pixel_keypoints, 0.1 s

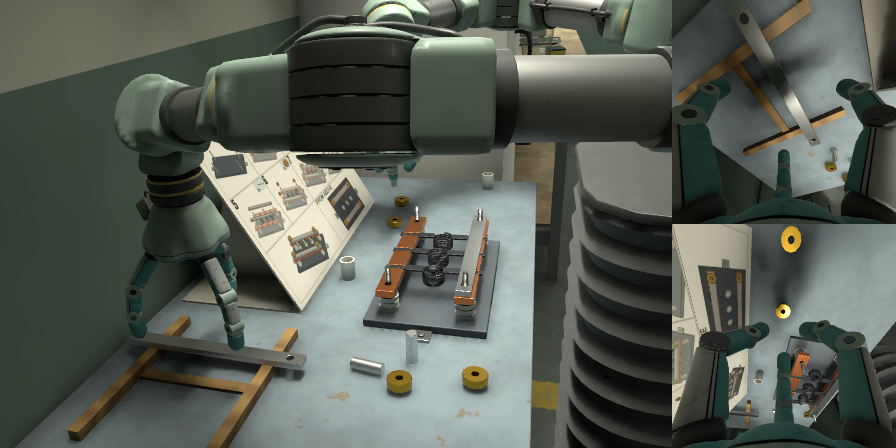R 100 -100 1038, 8 92 39, 80 18 -57, 40, tips 0 -28 147, 25 14 147, -24 14 147. L -160 108 709, 8 91 40, 30 -40 86, 127, tips 0 71 147, 62 -36 147, -62 -36 147. Base. Camera 1289, -8 -92 -39

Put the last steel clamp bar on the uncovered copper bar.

Rt500501500i500500500m500500500 L348501504390596495335686513t500494500i491505500m509505500 B500500500
